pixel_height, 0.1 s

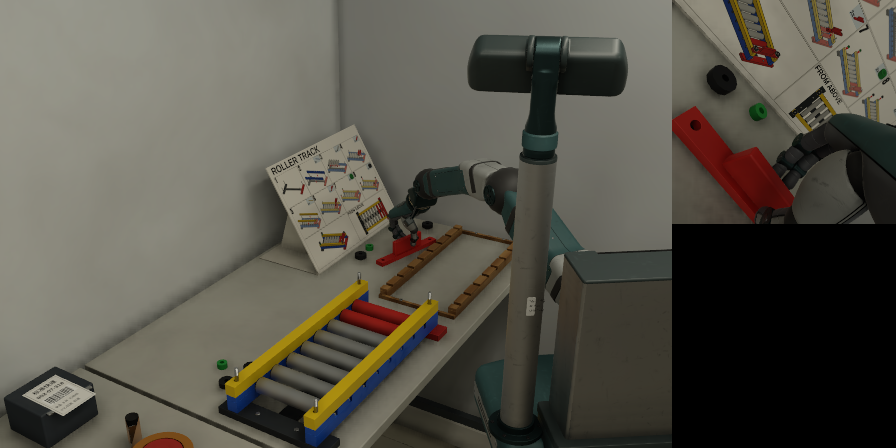R 167 915 1912, 21 96 19, -66 -1 75, 27, tips 16 26 124, 23 68 125, 6 68 125. Base. Camera 955, -1 41 91, 100 2 0

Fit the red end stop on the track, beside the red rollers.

R406239040500500500498t500499501i501501501m500500501 B500500500
